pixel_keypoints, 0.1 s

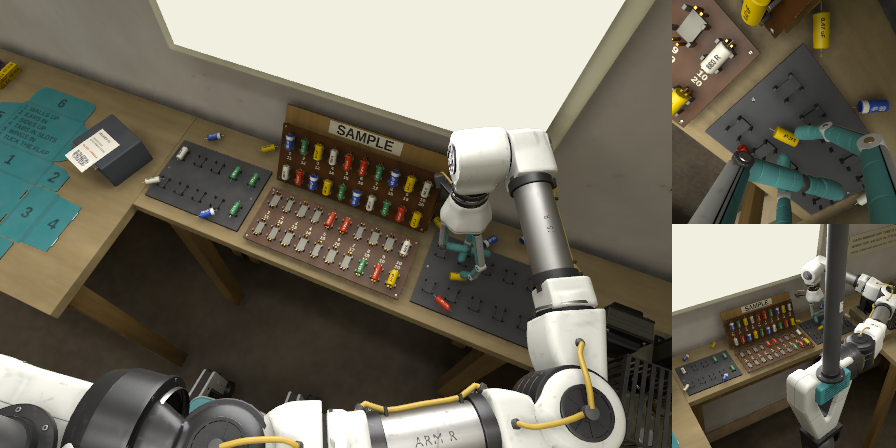R 240 82 890, 11 63 77, 99 0 -14, 50, tips 0 53 154, 17 10 199, -18 10 199. Base. Camera 873, -2 -47 -88

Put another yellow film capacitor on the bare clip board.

R626507502602562501635562502t500500500i500500500m500500500 B500500500
